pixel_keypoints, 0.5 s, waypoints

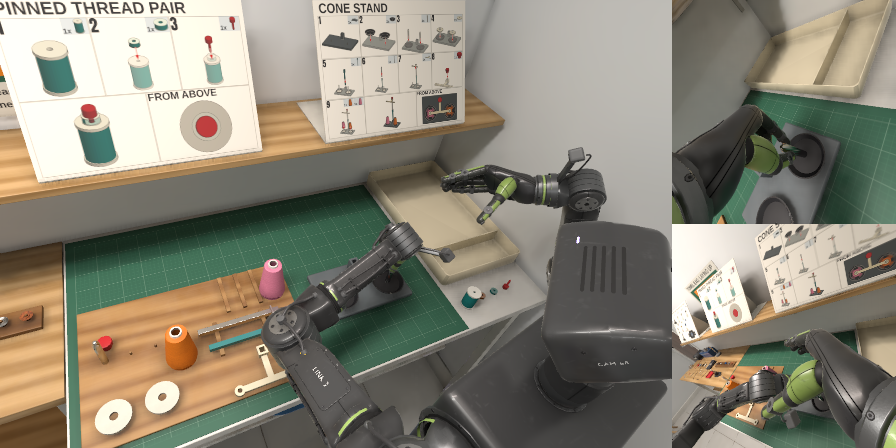R 257 -51 812, -87 48 -6, -42 -68 60, 96, tips 15 -12 123, 21 106 124, 4 106 125, -13 107 122, -28 104 102. L 149 103 1042, -13 69 71, -22 68 -70, 3, tips 15 -32 125, 16 -56 126, 7 -45 63, -10 -43 56, -22 -42 51. Base. Camera 1681, 14 -70 -70

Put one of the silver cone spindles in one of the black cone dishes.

R676419500644490500609434500t500500500i500500500m500500500r500500500l500500500 L568509501556560503556554498t501490498i501509497m500500500r500500500l501501500 B500500500
